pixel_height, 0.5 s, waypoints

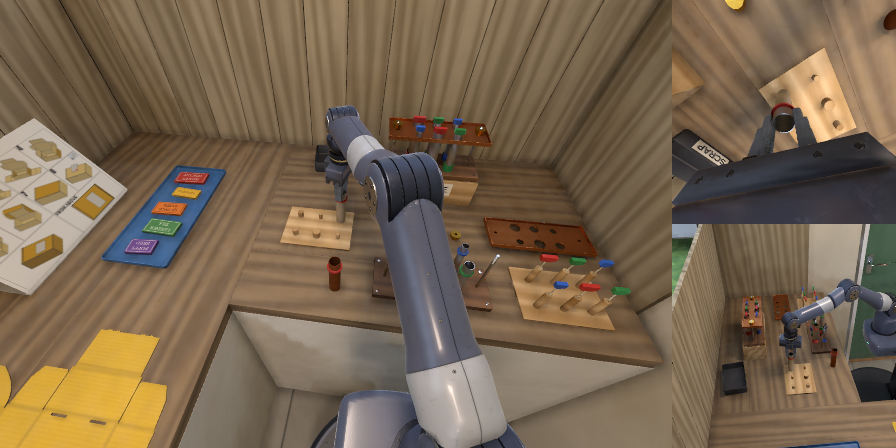R 16 577 637, 0 100 -1, -39 0 -92, 28. Base. Camera 702, 0 75 67, 100 0 0

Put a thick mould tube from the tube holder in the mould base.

R342175192500500500492 B500500500
